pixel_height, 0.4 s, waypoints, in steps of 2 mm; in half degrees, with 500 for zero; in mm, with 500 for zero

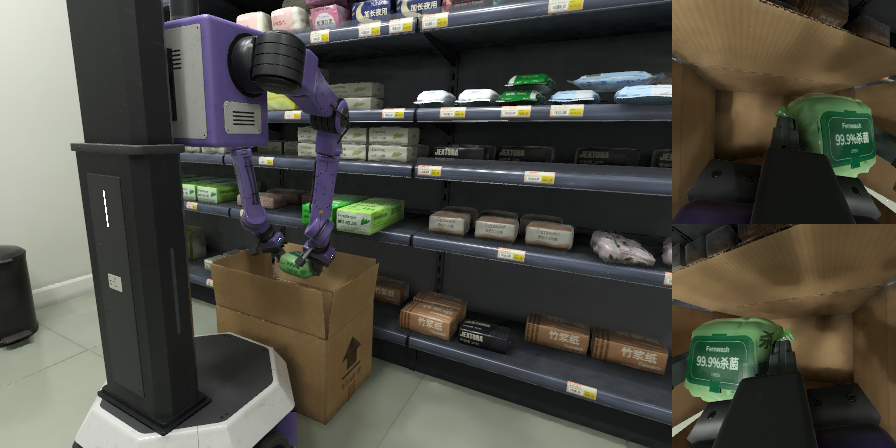R -56 460 1270, -4 84 54, 89 28 -37, 0. L -169 459 1340, 50 84 22, 74 -28 -61, 0. Camera 862, 0 23 97, 100 -1 0

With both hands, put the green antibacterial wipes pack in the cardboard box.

R316278186501500501500 L287271186499500499500
